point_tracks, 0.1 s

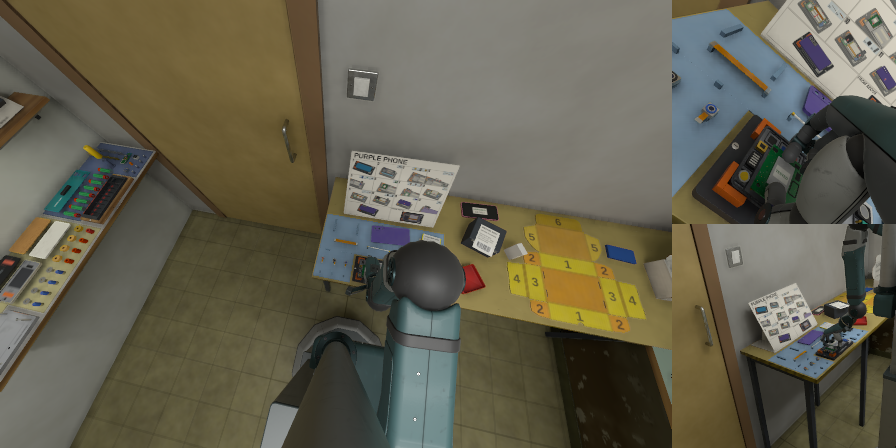R 121 187 881, -6 39 92, 20 -90 39, 14, tips 17 26 107, 18 65 108, 7 44 67. Base. Head 100 66. Camera 908, 0 -41 -91
0: (372.2, 263.8, 0.770)
1: (365.2, 274.7, 0.874)
2: (366.4, 266.4, 0.887)
3: (0.017, 0.026, 0.107)
4: (0.018, 0.065, 0.108)
5: (0.007, 0.044, 0.067)
base: (0.000, 0.000, 0.000)
head: (1.752, 1.151)

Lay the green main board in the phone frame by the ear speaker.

0: (372.2, 264.5, 0.776)
1: (365.2, 273.6, 0.883)
2: (366.0, 268.6, 0.891)
3: (0.017, 0.028, 0.106)
4: (0.018, 0.061, 0.107)
head: (1.749, 1.150)
